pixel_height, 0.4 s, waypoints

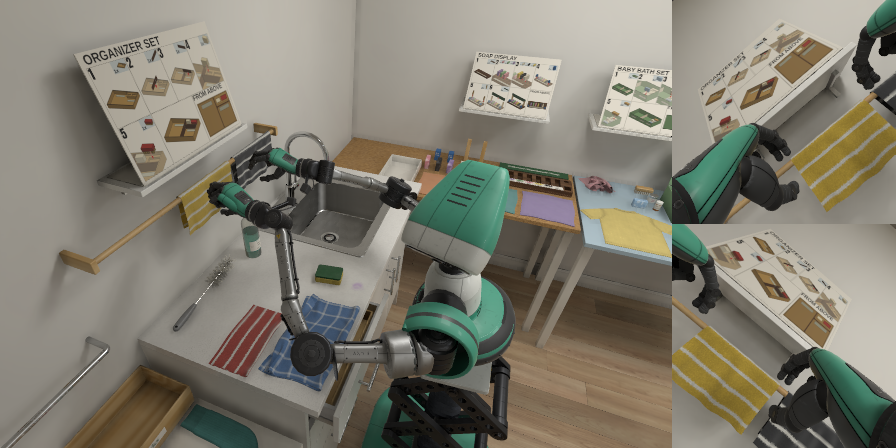R -243 610 1111, -79 56 25, -56 -83 8, 37, tips 15 21 125, 24 73 125, 7 73 125, -10 40 66, -21 39 60. L -323 608 925, -74 56 37, 46 82 -34, 37, tips 15 -20 124, 24 -73 125, 6 -73 125, -10 -41 66, -21 -39 60. Base. Camera 1164, 1 59 81, 100 -1 0

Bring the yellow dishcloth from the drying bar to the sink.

R231161563500500501499t500501499i500499500m500500500r500501499l500500500 L190192560500499501501t500500500i500500500r500500500l501500500 B500500500
